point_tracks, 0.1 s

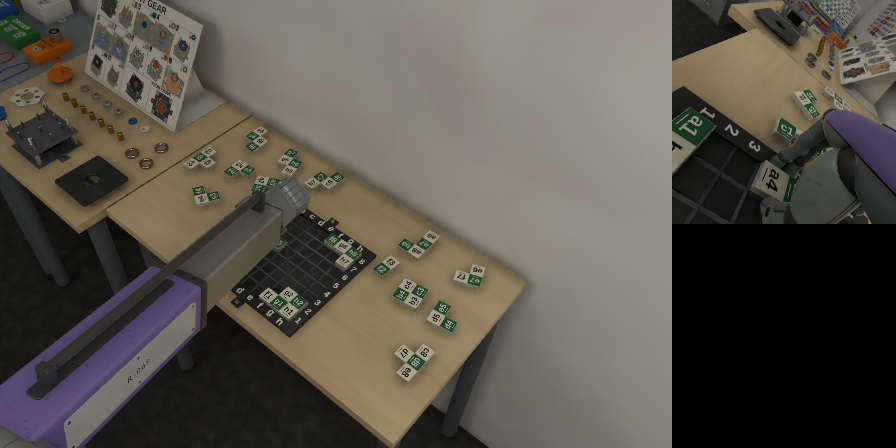R -195 21 1434, -6 65 76, -72 -55 41, 28, tips 15 24 122, 25 66 123, 6 67 122, -8 29 65, -17 31 56. Base. Camera 1907, 2 -67 -74
0: (248.7, 196.9, 1.342)
1: (258.1, 237.9, 1.424)
2: (244.3, 226.3, 1.443)
3: (0.015, 0.024, 0.122)
4: (0.025, 0.066, 0.123)
5: (0.006, 0.067, 0.122)
6: (-0.008, 0.029, 0.065)
7: (-0.017, 0.031, 0.056)
base: (0.000, 0.000, 0.000)

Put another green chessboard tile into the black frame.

0: (248.4, 197.1, 1.343)
1: (258.2, 238.4, 1.424)
2: (243.6, 226.2, 1.445)
3: (0.015, 0.022, 0.122)
4: (0.025, 0.068, 0.123)
5: (0.006, 0.070, 0.122)
6: (-0.008, 0.029, 0.064)
7: (-0.017, 0.032, 0.056)
